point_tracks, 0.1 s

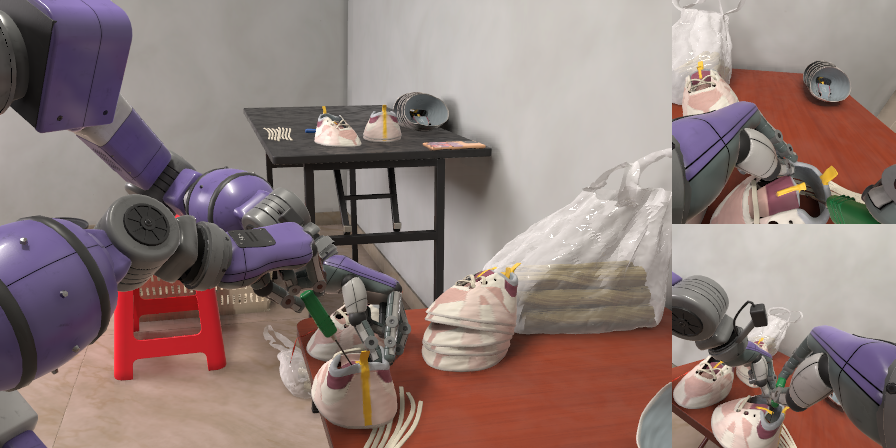R -35 82 721, 37 68 64, 80 -58 15, 3, tips 17 36 124, 17 62 125, 6 45 63, -10 43 56. L 59 158 782, 18 91 -39, -96 8 -26, 0, tips 14 -39 125, 25 -50 126, 6 -53 126, -10 -43 56. Camera 444, 0 -96 -29
0: (256.7, 223.5, 0.645)
1: (296.3, 301.4, 0.719)
2: (312.5, 289.4, 0.723)
3: (0.017, 0.036, 0.124)
4: (0.017, 0.062, 0.125)
5: (0.006, 0.045, 0.063)
6: (-0.010, 0.043, 0.056)
10: (364.3, 261.4, 0.829)
11: (375.5, 353.5, 0.780)
12: (390.9, 351.4, 0.785)
13: (0.014, -0.039, 0.125)
14: (0.025, -0.050, 0.126)
15: (0.006, -0.053, 0.126)
16: (-0.010, -0.043, 0.056)

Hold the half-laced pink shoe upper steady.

0: (270.0, 241.1, 0.656)
1: (309.7, 316.6, 0.728)
2: (323.8, 306.1, 0.731)
3: (0.019, 0.051, 0.118)
4: (0.018, 0.047, 0.119)
10: (364.3, 261.6, 0.829)
11: (375.5, 353.7, 0.780)
12: (390.9, 351.6, 0.785)
13: (0.016, -0.055, 0.120)
14: (0.022, -0.044, 0.123)
15: (0.006, -0.046, 0.123)
16: (-0.010, -0.042, 0.056)
